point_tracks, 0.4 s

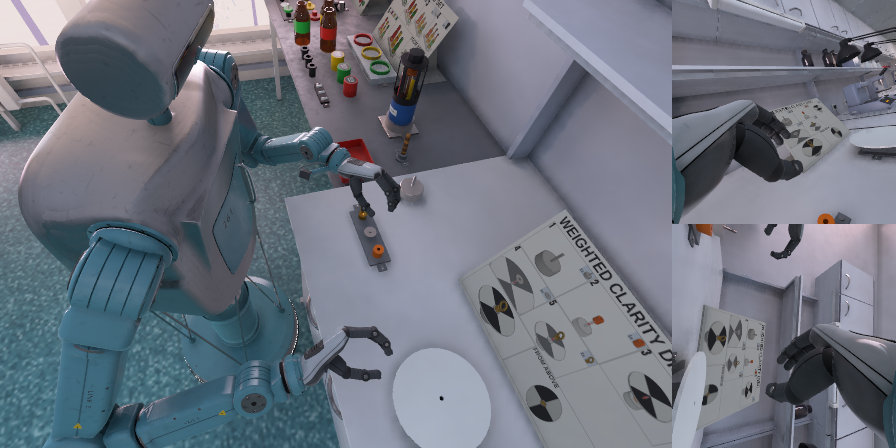R 78 246 633, 93 34 11, 34 -94 -3, 34, tips 15 22 124, 21 71 125, 4 71 125. L 104 -36 816, 41 89 20, -78 23 59, 39, tips 15 -20 124, 21 -74 125, 4 -74 125. Base. Camera 825, 5 -56 -83
0: (315.5, 339.5, 0.619)
1: (372.9, 373.3, 0.634)
2: (383.3, 345.6, 0.632)
3: (0.015, 0.022, 0.124)
4: (0.021, 0.071, 0.125)
5: (0.004, 0.071, 0.125)
10: (359.2, 159.8, 0.792)
11: (369.3, 210.6, 0.834)
12: (390.7, 204.2, 0.799)
13: (0.015, -0.020, 0.124)
14: (0.021, -0.074, 0.125)
15: (0.004, -0.074, 0.125)
base: (0.000, 0.000, 0.000)

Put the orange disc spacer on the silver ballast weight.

0: (319.7, 358.3, 0.600)
1: (369.2, 381.8, 0.654)
2: (385.5, 365.7, 0.630)
4: (0.021, 0.072, 0.126)
10: (364.7, 172.6, 0.804)
11: (364.6, 220.1, 0.864)
12: (386.8, 212.1, 0.866)
